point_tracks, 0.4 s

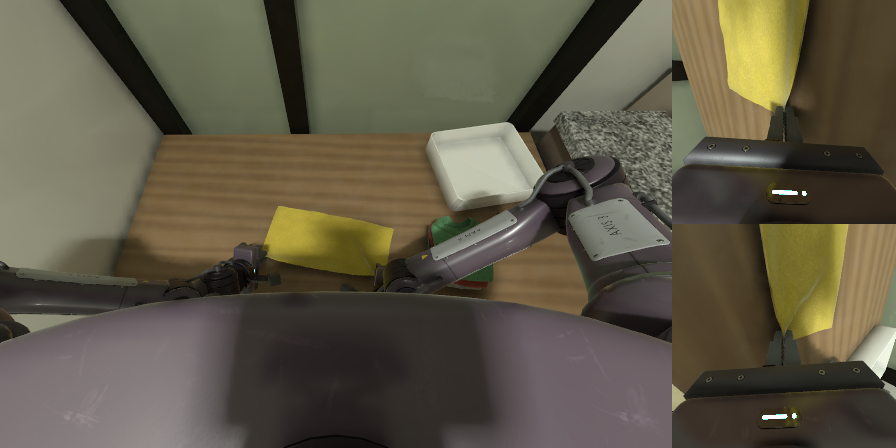R 115 134 713, 6 -19 98, 13 -97 -20, 2. L -201 87 735, 12 -18 97, -12 97 20, 2. Base. Head 0 64. Camera 721, 0 -44 -90
0: (383.6, 294.0, 0.596)
1: (377.8, 277.7, 0.716)
2: (379.1, 269.7, 0.711)
10: (240.7, 270.8, 0.618)
11: (260.9, 259.0, 0.737)
12: (261.5, 251.2, 0.733)
base: (0.000, 0.000, 0.000)
head: (0.002, 1.118)

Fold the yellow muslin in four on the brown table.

0: (383.6, 295.3, 0.594)
1: (377.3, 281.0, 0.715)
2: (379.6, 267.8, 0.708)
10: (240.7, 271.7, 0.616)
11: (260.9, 262.3, 0.737)
12: (261.8, 249.3, 0.730)
